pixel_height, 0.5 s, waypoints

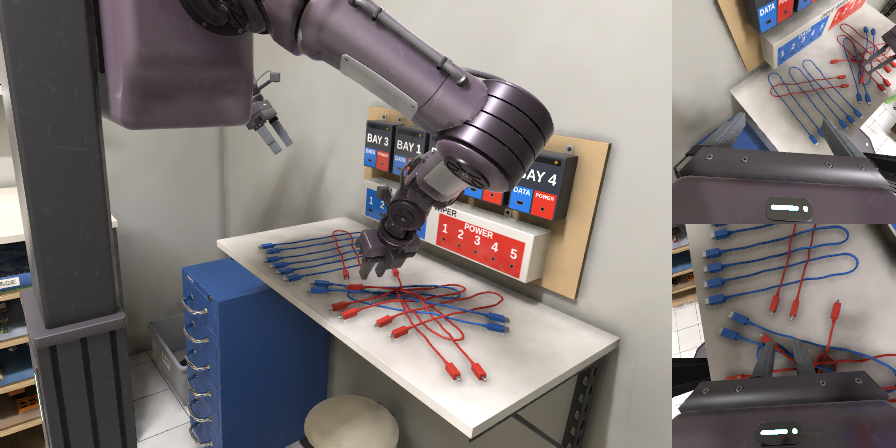R 93 403 919, -22 83 51, 92 0 40, 26. L -128 213 1265, 61 79 -9, -15 0 -99, 110. Base. Camera 453, 2 31 95, 100 -5 0

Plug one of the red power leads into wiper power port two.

R398257048498540499500 L281144240 B500500500
